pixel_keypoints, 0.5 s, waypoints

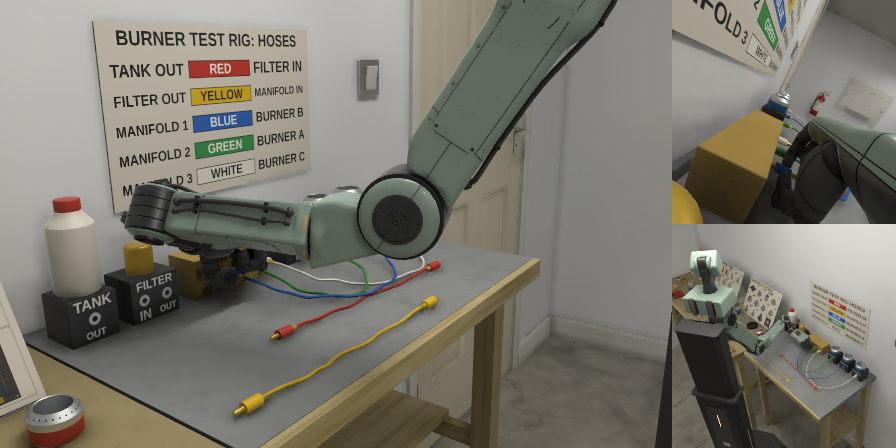R -165 95 1064, 8 78 61, 61 -52 59, 0, tips 22 42 127, 25 68 129, 8 54 76, -13 51 67. Base. Camera 383, -2 -97 -25

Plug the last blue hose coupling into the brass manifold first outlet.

R388499503398584504405576502t506523487i504479486m500500500r500500500 B500500500
